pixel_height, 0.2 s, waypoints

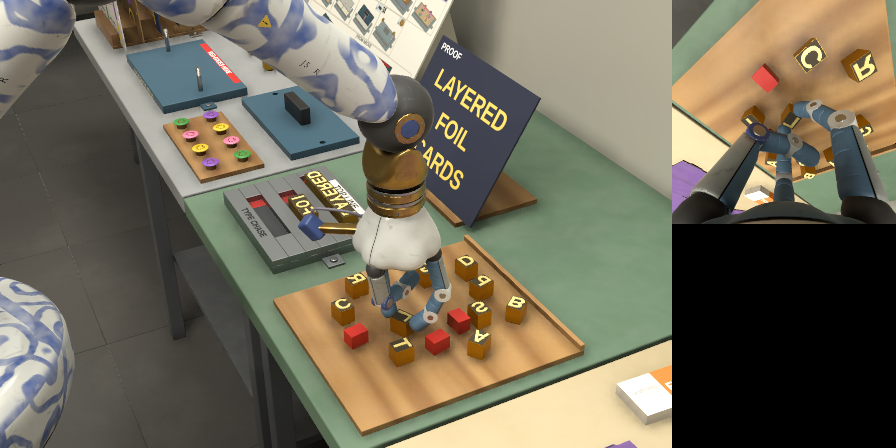R 40 661 823, 0 100 1, 63 -1 78, 31, tips 0 28 103, 18 11 147, -18 11 147. Base. Camera 689, -2 54 84, 100 4 0

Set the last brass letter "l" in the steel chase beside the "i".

R396316028500500500497t500500500i498498499m502499500
